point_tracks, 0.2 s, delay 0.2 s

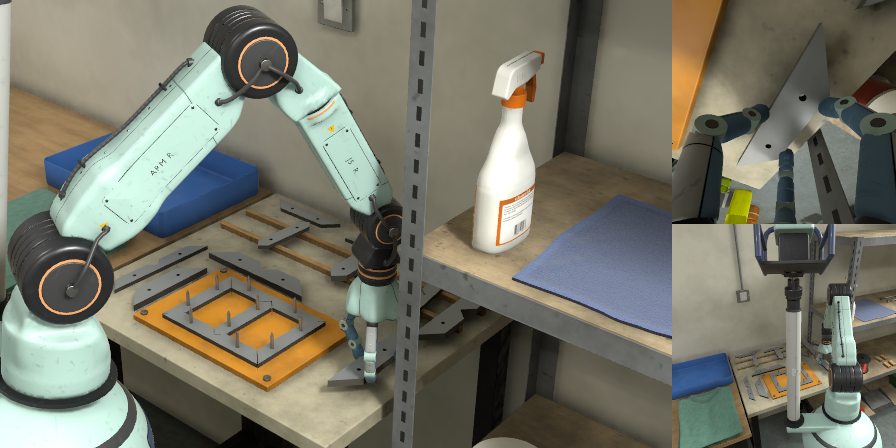R 58 212 1778, -3 88 48, 79 31 -53, 61, tips 0 -25 148, 38 25 147, -37 25 147. Base. Camera 1059, 1 -88 -47
0: (375.0, 292.0, 1.721)
1: (351.2, 346.6, 1.799)
2: (392.0, 365.6, 1.757)
3: (0.000, -0.025, 0.148)
4: (0.038, 0.025, 0.147)
5: (-0.037, 0.025, 0.147)
base: (0.000, 0.000, 0.000)

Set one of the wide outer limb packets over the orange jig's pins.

0: (345.0, 260.6, 1.732)
1: (326.1, 317.8, 1.807)
2: (358.8, 332.8, 1.772)
3: (0.000, -0.001, 0.136)
4: (0.035, 0.007, 0.145)
5: (-0.035, 0.007, 0.144)
